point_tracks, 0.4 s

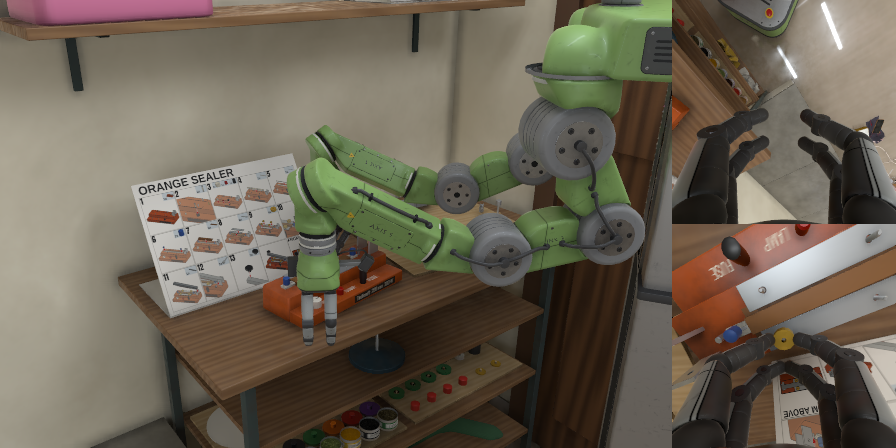R -22 58 1516, 1 92 38, -92 16 -36, 18, tips 18 -17 147, 18 18 146, -18 6 146, -18 -5 146. L -28 178 1068, 1 93 38, 4 38 -92, 35, tips 18 25 147, 18 -25 147, -18 -25 147, -18 25 147. Base. Camera 716, -1 -92 -38
0: (325.1, 200.2, 1.470)
1: (333.2, 245.9, 1.522)
2: (318.3, 248.6, 1.509)
3: (0.018, -0.017, 0.147)
4: (0.018, 0.018, 0.146)
5: (-0.018, 0.006, 0.146)
6: (-0.018, -0.005, 0.146)
10: (317.1, 264.2, 1.023)
11: (318.7, 337.0, 1.043)
12: (318.3, 319.8, 1.094)
13: (0.018, 0.025, 0.147)
14: (0.018, -0.025, 0.147)
15: (-0.018, -0.025, 0.147)
16: (-0.018, 0.025, 0.147)
base: (0.000, 0.000, 0.000)

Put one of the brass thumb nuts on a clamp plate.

0: (331.7, 200.4, 1.467)
1: (336.4, 248.5, 1.507)
2: (328.2, 246.3, 1.519)
3: (0.018, -0.007, 0.143)
4: (0.018, 0.007, 0.142)
5: (-0.018, -0.005, 0.141)
6: (-0.018, 0.006, 0.140)
10: (317.0, 264.3, 1.022)
11: (318.6, 337.3, 1.043)
12: (318.2, 319.9, 1.093)
13: (0.018, 0.026, 0.147)
14: (0.018, -0.026, 0.147)
15: (-0.018, -0.026, 0.147)
16: (-0.018, 0.026, 0.147)
